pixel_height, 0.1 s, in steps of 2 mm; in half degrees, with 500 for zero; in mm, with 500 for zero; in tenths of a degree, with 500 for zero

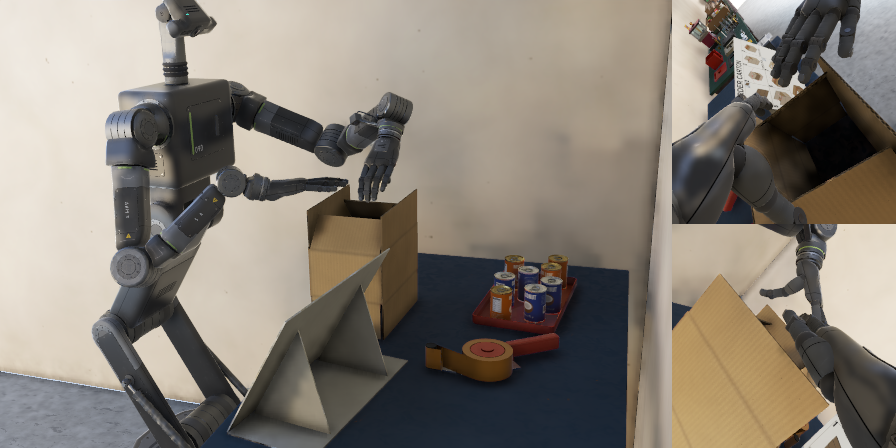R -70 550 1834, 58 82 2, 79 -57 21, 30, tips 56 104 75, 27 144 97, 4 153 102, -17 145 98, -39 121 88. L 81 517 1884, 0 100 0, 40 0 92, 96, tips 15 37 106, 21 -130 107, 4 -130 108, -13 -131 104, -31 -125 84. Base. Camera 1592, -1 30 95, 100 4 0

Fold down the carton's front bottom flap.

R310215516499521481500t501500500i500500500m500501500r500500500l500502497 L372201530500500500500t500500500i500499501m500500500r500500500l500500500 B500500500
